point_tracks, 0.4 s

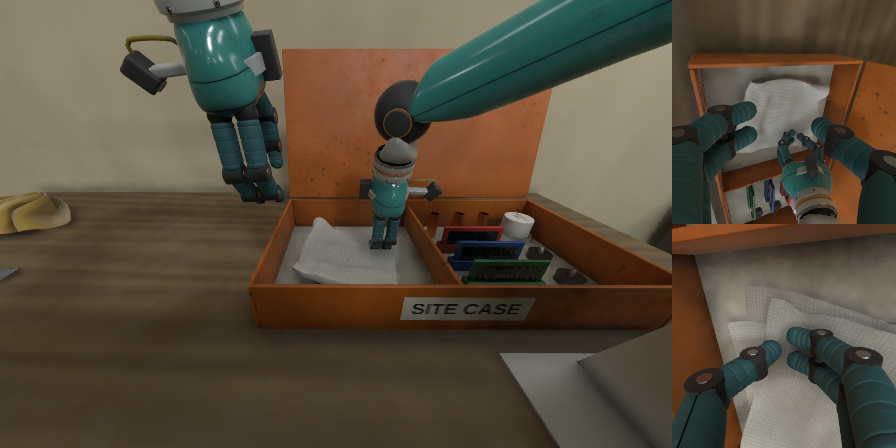R 84 26 453, 0 70 72, -1 72 -70, 4, tips 0 -11 145, 12 10 147, -12 10 147. L -79 -62 279, 9 62 78, -1 -78 62, 45, tips 0 32 145, 12 -30 147, -12 -30 147. Base. Head 0 28. Camera 268, 0 -88 -47
0: (387.3, 186.9, 0.367)
1: (376.6, 231.5, 0.461)
2: (378.0, 240.5, 0.445)
3: (0.000, -0.011, 0.145)
4: (0.012, 0.010, 0.147)
5: (-0.012, 0.010, 0.147)
10: (223.8, 55.4, 0.185)
11: (274.4, 156.4, 0.299)
12: (265.4, 190.9, 0.258)
13: (0.000, 0.032, 0.145)
14: (0.012, -0.030, 0.147)
15: (-0.012, -0.030, 0.147)
base: (0.000, 0.000, 0.000)
head: (0.001, 0.489)

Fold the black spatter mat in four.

0: (384.4, 185.0, 0.375)
1: (374.4, 229.0, 0.470)
2: (375.8, 238.1, 0.453)
3: (0.000, -0.011, 0.146)
4: (0.012, 0.010, 0.146)
10: (223.9, 55.5, 0.185)
11: (274.5, 156.3, 0.299)
12: (265.4, 191.1, 0.258)
13: (0.000, 0.031, 0.145)
15: (-0.012, -0.031, 0.147)
